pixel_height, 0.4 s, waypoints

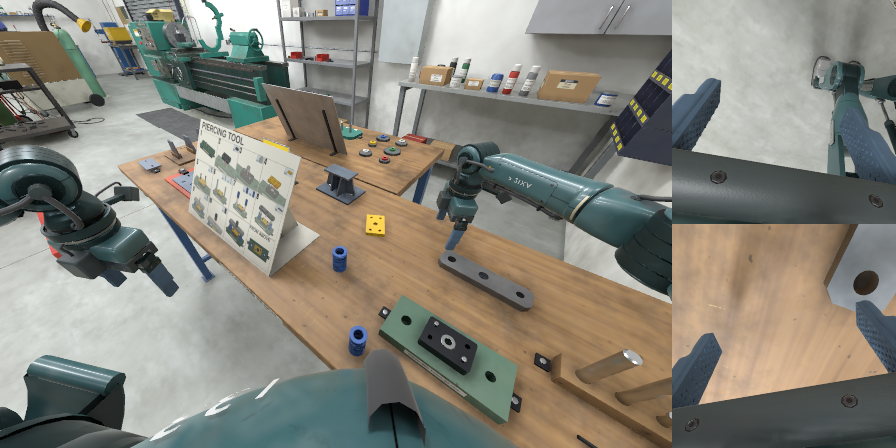R 299 419 447, 0 100 0, -15 0 -99, 110. L -339 339 225, -1 100 0, 98 1 -18, 97. Base. Head 10 42. Camera 473, 0 66 75, 100 0 0

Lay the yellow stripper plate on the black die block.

R444229055500500500500 L142282134500500500500 B511559500
